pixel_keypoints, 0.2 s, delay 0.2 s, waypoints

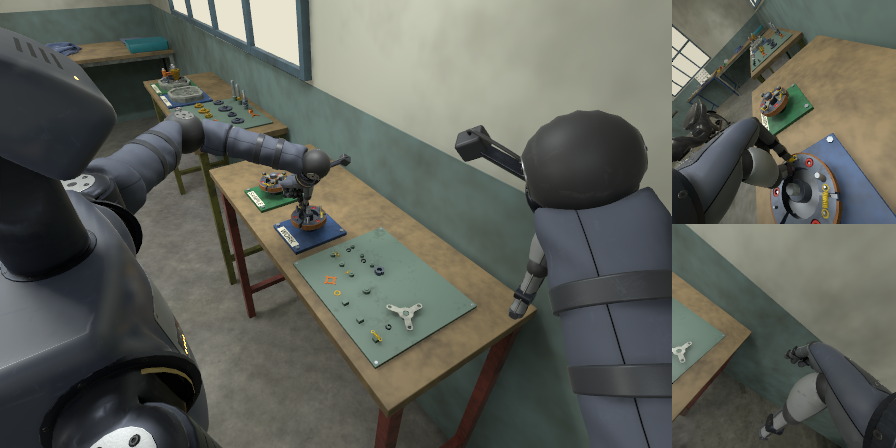R 248 73 431, 0 81 59, 83 -33 45, 96, tips 15 -12 123, 21 106 124, 4 106 125, -13 107 122, -28 104 102. L -101 -58 1095, -3 77 64, 55 55 -63, 0, tips 15 -37 124, 16 -55 126, 6 -45 65, -10 -42 58, -22 -41 52. Base. Camera 672, 0 -80 -60

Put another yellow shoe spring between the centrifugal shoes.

R752463500680624500737563501 L465417501468471501465466501t502492498i502508498m500500500r500501500l500500500 B500500500
